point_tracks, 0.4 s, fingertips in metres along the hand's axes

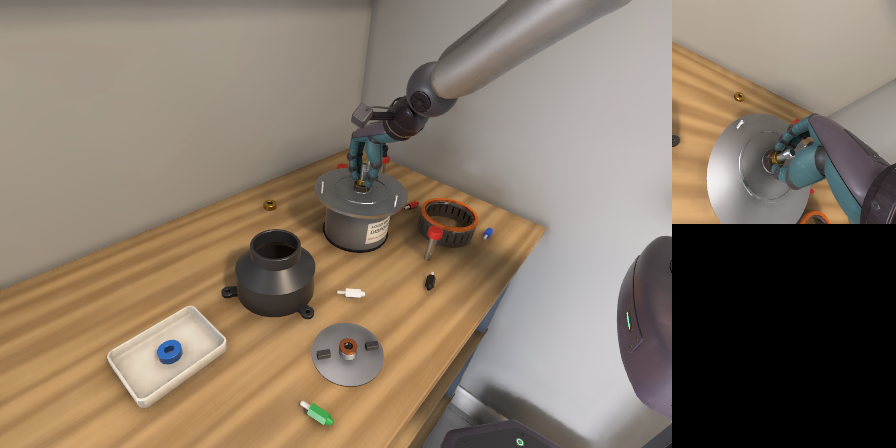R 54 -95 729, -9 78 61, -49 -57 66, 18, tips 15 29 125, 24 61 125, 6 61 126, -10 40 66, -21 39 59. Base. Camera 483, 8 -81 -58
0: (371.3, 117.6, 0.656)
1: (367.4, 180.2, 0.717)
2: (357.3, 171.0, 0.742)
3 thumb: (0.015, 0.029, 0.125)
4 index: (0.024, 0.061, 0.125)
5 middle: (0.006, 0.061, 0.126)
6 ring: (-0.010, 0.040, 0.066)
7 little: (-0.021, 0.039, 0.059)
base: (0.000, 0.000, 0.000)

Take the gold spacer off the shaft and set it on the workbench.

0: (371.1, 117.6, 0.655)
1: (364.9, 178.0, 0.722)
2: (359.5, 173.2, 0.735)
3 thumb: (0.017, 0.042, 0.121)
4 index: (0.023, 0.052, 0.123)
5 middle: (0.005, 0.055, 0.122)
6 ring: (-0.010, 0.040, 0.061)
7 little: (-0.020, 0.039, 0.056)
